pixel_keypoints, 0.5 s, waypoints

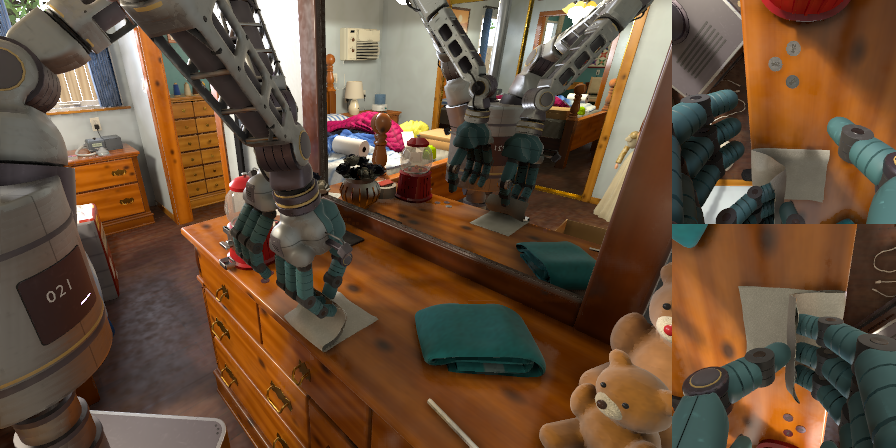R -22 152 801, 20 81 56, -73 50 -47, 0, tips 0 -6 227, 37 21 234, 0 22 232, -37 21 235. L -139 72 911, -3 89 46, 75 -28 60, 109, tips 0 70 232, 37 -67 234, 0 -68 235, -37 -67 235. Camera 562, -1 -91 -42

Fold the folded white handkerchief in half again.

R486538525499597519492604518t500505497i500500500m500492497r500499500 L443477501466528503421555498t500500500i500500500r500500500
